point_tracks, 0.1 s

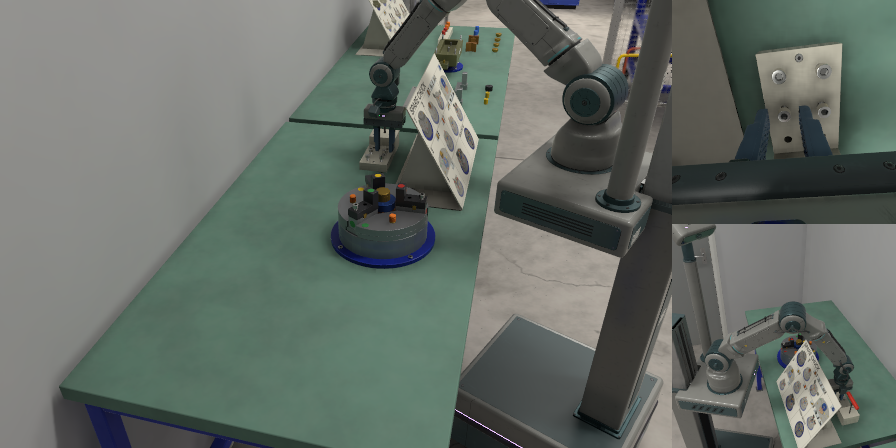R 140 -223 1768, 4 84 55, -95 -14 28, 29. Base. Camera 1679, -4 -84 -55
0: (383.6, 106.9, 1.702)
1: (391.8, 146.8, 1.761)
2: (375.3, 145.0, 1.774)
base: (0.000, 0.000, 0.000)

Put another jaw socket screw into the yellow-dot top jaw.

0: (383.6, 109.3, 1.706)
1: (391.7, 149.0, 1.765)
2: (375.2, 147.2, 1.778)
